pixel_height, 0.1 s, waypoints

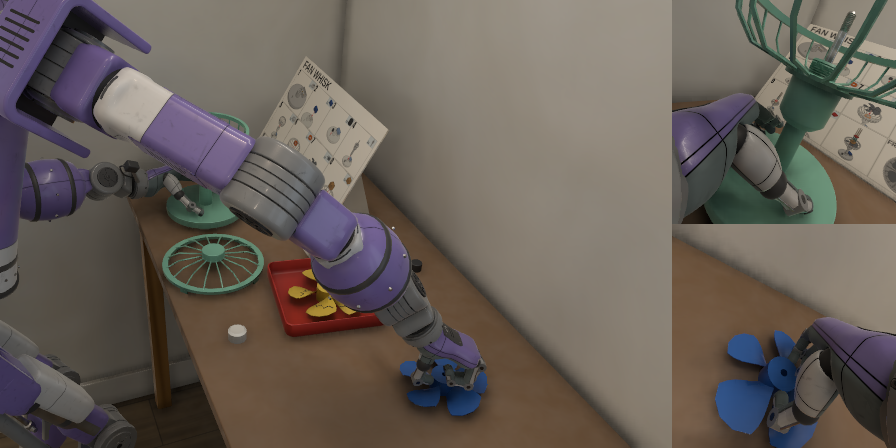R 231 809 820, 0 100 0, 99 0 11, 23, tips 16 20 107, 16 73 108, 6 44 74, -10 40 66. L -224 781 1323, 86 49 -9, -21 19 -96, 96, tips 18 7 123, 21 -106 124, 4 -106 125, -13 -107 121. Base. Camera 822, 4 53 85, 100 -7 0

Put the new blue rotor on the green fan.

R443384012500500500498t500501500i501497500m500500499r500500499 L206197035500500501500t493500499m500500500r498502501 B500500500
